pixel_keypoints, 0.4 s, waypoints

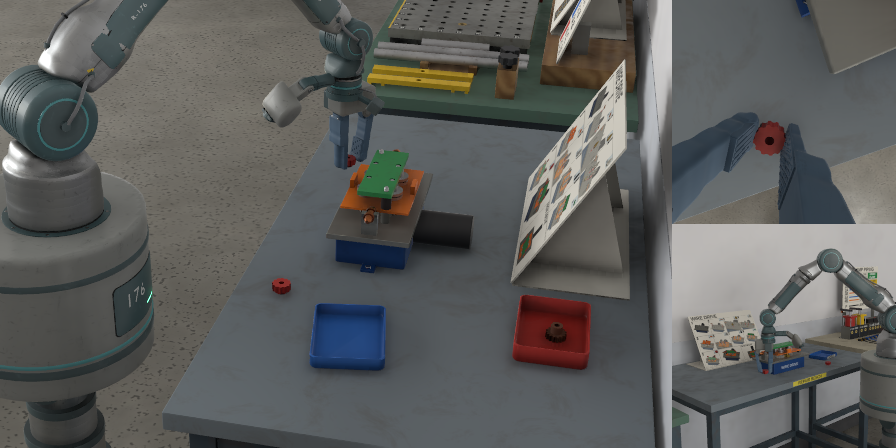R 14 -122 2161, -2 89 46, -79 27 -55, 26. Base. Camera 941, 2 -89 -46

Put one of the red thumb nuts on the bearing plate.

R525279454526369453522374457 B500500500
